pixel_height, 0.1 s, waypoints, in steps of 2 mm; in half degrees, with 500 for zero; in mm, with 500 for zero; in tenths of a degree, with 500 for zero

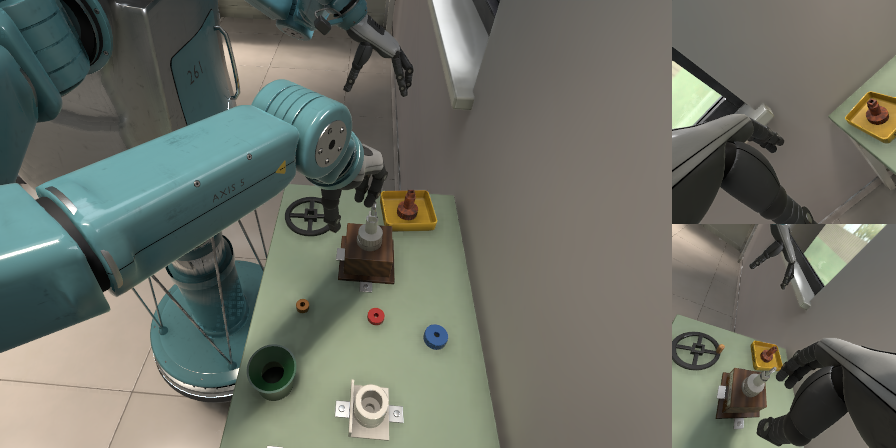R 28 383 374, 0 100 2, 63 -1 78, 50, tips 15 15 125, 24 80 126, 7 80 125. L 92 403 750, 0 100 0, -100 0 7, 96, tips 15 12 123, 21 -106 124, 4 -106 125. Base. Camera 1387, 2 74 67, 100 -2 0

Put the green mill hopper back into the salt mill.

R317247500499482500531t500484500i500515500m500515500 L375087493 B500500500
